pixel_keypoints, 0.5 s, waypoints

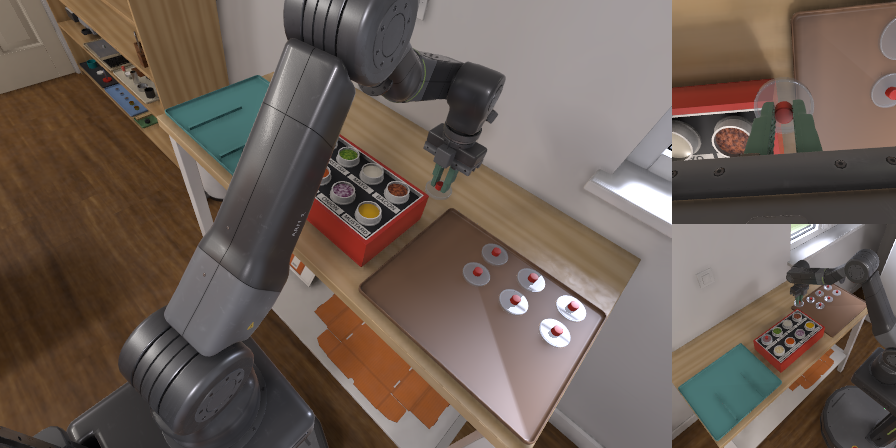R 231 -89 817, -7 64 77, 69 58 -43, 16. Base. Camera 689, 7 -64 -77

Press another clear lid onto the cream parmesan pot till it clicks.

R524320524514386519523396524 B500500500
